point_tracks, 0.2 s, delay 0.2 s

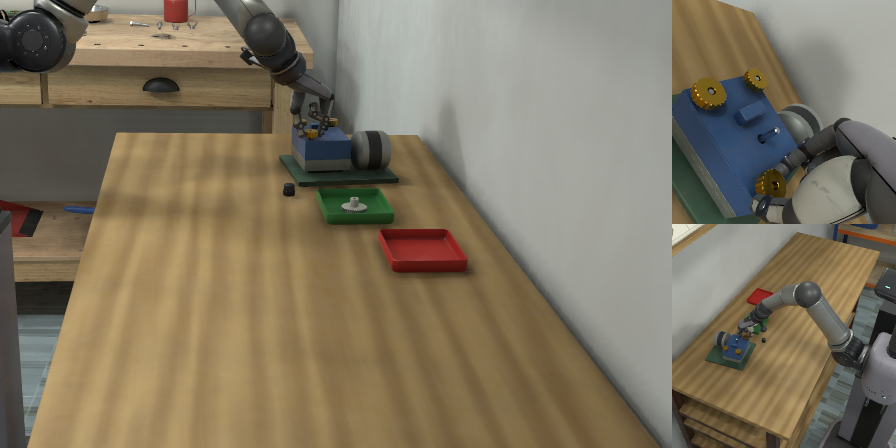R -44 -164 1793, -4 94 34, 89 -12 43, 11, tips 14 23 104, 13 55 105, 6 38 53, -8 35 48. Base. Camera 549, 4 -94 -34
0: (312.5, 62.8, 1.752)
1: (302.3, 130.8, 1.787)
2: (318.0, 129.4, 1.800)
3: (0.014, 0.023, 0.104)
4: (0.013, 0.055, 0.105)
5: (0.006, 0.038, 0.053)
6: (-0.008, 0.035, 0.048)
base: (0.000, 0.000, 0.000)

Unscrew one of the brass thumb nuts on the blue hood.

0: (312.7, 62.5, 1.751)
1: (309.8, 131.2, 1.783)
2: (310.7, 128.3, 1.802)
3: (0.013, 0.035, 0.101)
4: (0.014, 0.041, 0.101)
6: (-0.008, 0.036, 0.047)
